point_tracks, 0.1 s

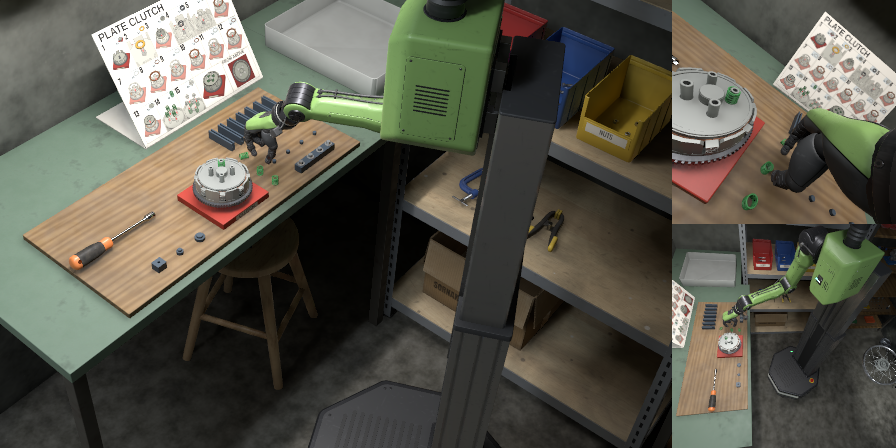R -177 -163 2197, -4 72 69, -79 -44 42, 15, tips 15 25 124, 15 68 125, 6 43 74, -10 40 66. Base. Camera 2317, 4 -73 -69
0: (259.3, 113.1, 2.114)
1: (265.8, 157.1, 2.189)
2: (254.5, 151.0, 2.204)
3: (0.015, 0.025, 0.124)
4: (0.015, 0.068, 0.125)
5: (0.006, 0.043, 0.074)
6: (-0.010, 0.040, 0.066)
base: (0.000, 0.000, 0.000)

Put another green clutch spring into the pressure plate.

0: (258.0, 119.6, 2.123)
1: (265.0, 163.1, 2.199)
2: (253.3, 157.2, 2.213)
3: (0.016, 0.025, 0.124)
